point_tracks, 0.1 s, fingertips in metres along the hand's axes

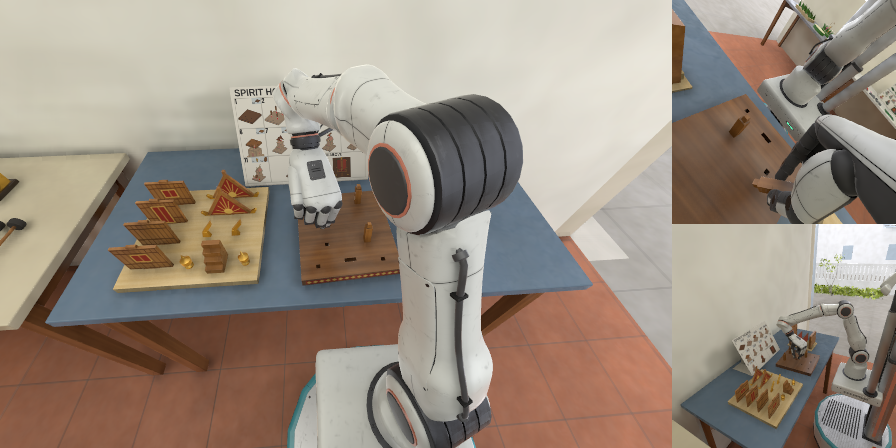R -39 -10 695, -12 58 80, 36 78 -51, 6, tips 23 43 176, 23 77 178, 9 64 89, -14 61 80, -31 59 72. Base. Head -4 51. Camera 615, 0 -63 -78
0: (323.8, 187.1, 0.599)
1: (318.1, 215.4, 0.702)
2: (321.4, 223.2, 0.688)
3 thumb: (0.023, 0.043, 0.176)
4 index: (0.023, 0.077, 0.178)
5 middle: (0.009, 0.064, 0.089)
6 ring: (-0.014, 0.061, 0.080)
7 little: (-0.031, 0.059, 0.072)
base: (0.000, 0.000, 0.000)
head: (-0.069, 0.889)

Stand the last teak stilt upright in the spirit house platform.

0: (334.9, 187.0, 0.598)
1: (321.1, 217.4, 0.693)
2: (323.2, 223.5, 0.682)
3 thumb: (0.024, 0.052, 0.174)
4 index: (0.025, 0.068, 0.175)
6 ring: (-0.014, 0.062, 0.079)
7 little: (-0.031, 0.059, 0.071)
